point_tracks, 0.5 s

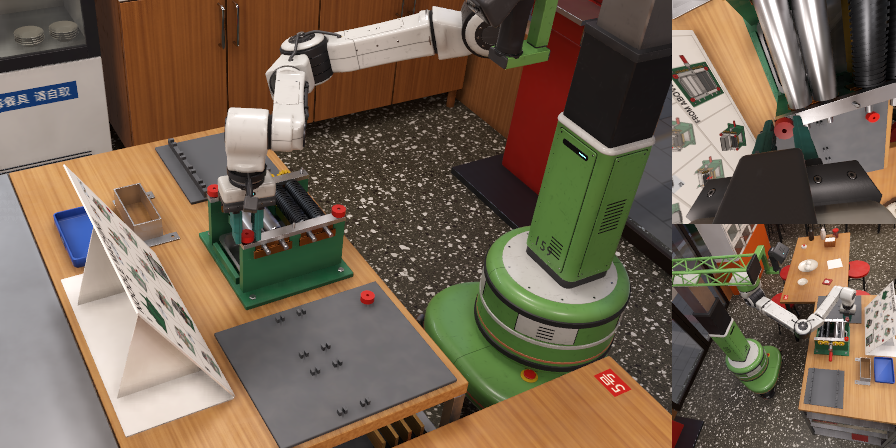R -166 17 1561, -6 79 61, 94 -16 31, 27. Base. Camera 1953, 6 -79 -61
0: (245.7, 179.6, 1.487)
1: (233.6, 234.5, 1.554)
2: (257.9, 230.3, 1.568)
base: (0.000, 0.000, 0.000)

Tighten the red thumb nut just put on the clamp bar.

0: (245.3, 179.5, 1.487)
1: (231.0, 237.7, 1.545)
2: (259.5, 226.9, 1.576)
